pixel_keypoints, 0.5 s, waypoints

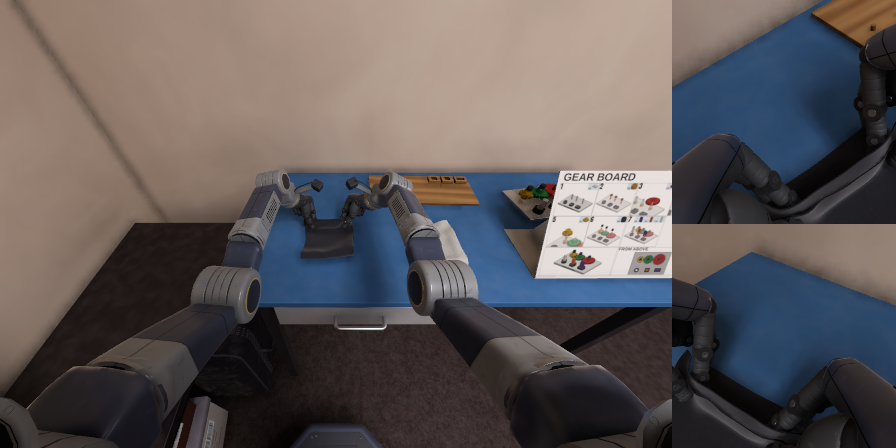R 27 -7 842, -43 77 48, -20 -60 77, 0, tips 15 36 125, 24 49 125, 6 51 126, -11 43 56, -22 42 51. L -78 -3 846, 24 80 55, -12 58 -80, 0, tips 15 -36 125, 24 -49 125, 6 -50 126, -10 -43 57, -22 -42 51. Base. Head 0 46. Camera 1478, 0 -69 -72

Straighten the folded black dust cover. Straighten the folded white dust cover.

R524449500510500494505486520t500487499i500521500m500519499r500497509l501499506 L464449502474502495477487523t499514499i500477500m500479500r500502506l501502506
